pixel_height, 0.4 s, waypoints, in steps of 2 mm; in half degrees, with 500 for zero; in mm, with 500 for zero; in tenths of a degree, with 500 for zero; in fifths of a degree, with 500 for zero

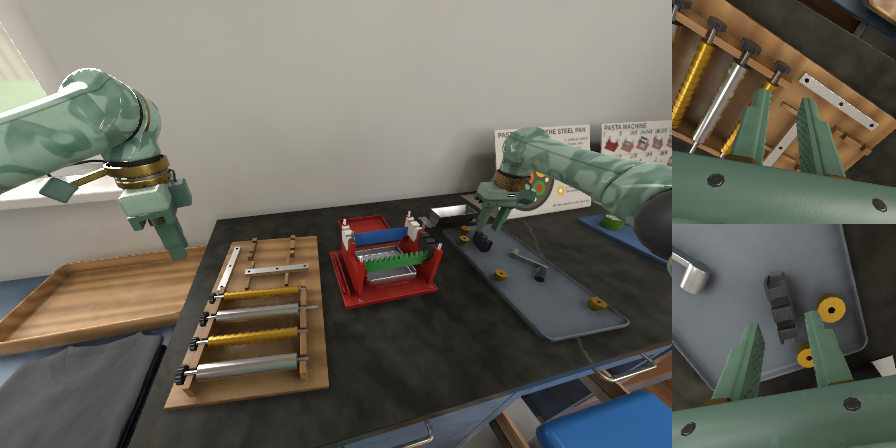R 417 351 502, 0 100 0, -100 0 -2, 33. L -272 252 297, 1 100 -4, -46 4 89, 22. Base. Head -12 34. Camera 1349, 0 57 82, 100 0 0

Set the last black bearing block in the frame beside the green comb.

R483236481501500499500 L178246548 B500500500
